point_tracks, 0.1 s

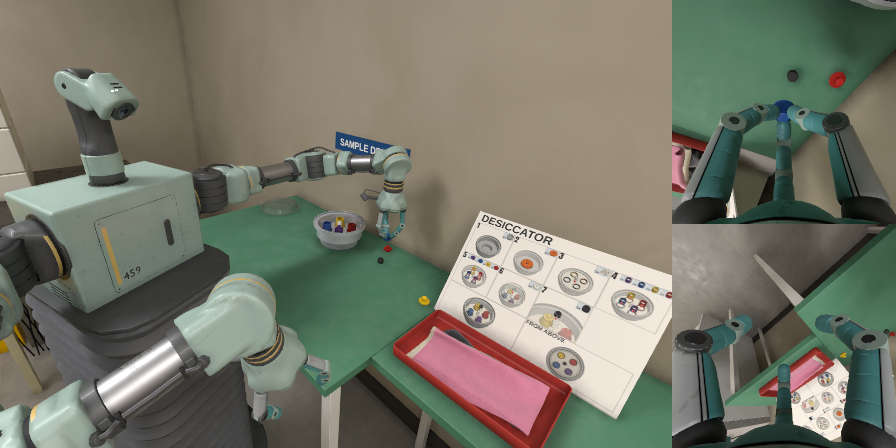R -74 265 550, 16 68 72, 45 -69 56, 80, tips 0 -48 147, 41 24 147, -42 24 147. L 171 30 1070, -3 90 44, -18 -43 88, 9, tips 0 13 147, 12 -7 146, -9 -6 146. Base. Camera 616, 3 -90 -44
0: (269.2, 352.4, 0.464)
1: (274.2, 411.2, 0.522)
2: (305.8, 353.4, 0.578)
3: (0.000, -0.048, 0.147)
4: (0.041, 0.024, 0.147)
5: (-0.042, 0.024, 0.147)
10: (391.0, 198.0, 1.018)
11: (385.8, 230.3, 1.083)
12: (388.8, 234.4, 1.057)
13: (0.000, 0.013, 0.147)
14: (0.012, -0.007, 0.146)
15: (-0.009, -0.006, 0.146)
base: (0.000, 0.000, 0.000)

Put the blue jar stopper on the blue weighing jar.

0: (269.4, 352.5, 0.464)
1: (274.3, 411.3, 0.522)
2: (306.0, 353.4, 0.578)
3: (0.000, -0.049, 0.147)
4: (0.042, 0.024, 0.147)
10: (380.8, 194.8, 1.040)
11: (376.6, 227.3, 1.101)
12: (378.5, 230.0, 1.082)
13: (0.000, 0.006, 0.144)
14: (0.005, 0.000, 0.142)
15: (-0.003, -0.003, 0.143)
